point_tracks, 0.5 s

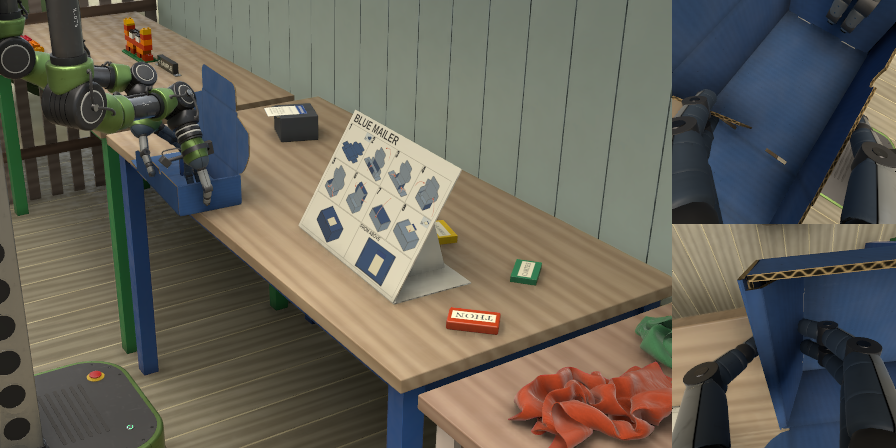R -322 -70 2437, 10 85 52, -47 -42 77, 30, tips 0 -25 145, 12 21 147, -12 23 147. L -423 -161 2575, 56 83 2, -54 39 -75, 126, tips 0 75 146, 12 -73 147, -12 -74 147. Base. Camera 995, 0 -91 -42
0: (193.1, 149.9, 2.375)
1: (205.4, 198.1, 2.418)
2: (197.7, 190.0, 2.457)
3: (0.000, -0.025, 0.145)
4: (0.012, 0.021, 0.147)
5: (-0.012, 0.023, 0.147)
10: (142.7, 120.8, 2.572)
11: (150.0, 169.6, 2.520)
12: (187.9, 150.2, 2.629)
13: (0.000, 0.075, 0.146)
14: (0.012, -0.073, 0.147)
15: (-0.012, -0.074, 0.147)
base: (0.000, 0.000, 0.000)

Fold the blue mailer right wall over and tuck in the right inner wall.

0: (193.9, 152.1, 2.373)
1: (204.5, 198.5, 2.424)
2: (200.6, 194.5, 2.444)
3: (0.000, -0.009, 0.140)
4: (0.012, 0.007, 0.143)
5: (-0.012, 0.008, 0.142)
10: (142.9, 121.0, 2.574)
11: (151.6, 168.8, 2.524)
12: (186.9, 151.2, 2.626)
13: (0.000, 0.072, 0.146)
14: (0.012, -0.103, 0.128)
15: (-0.012, -0.029, 0.152)
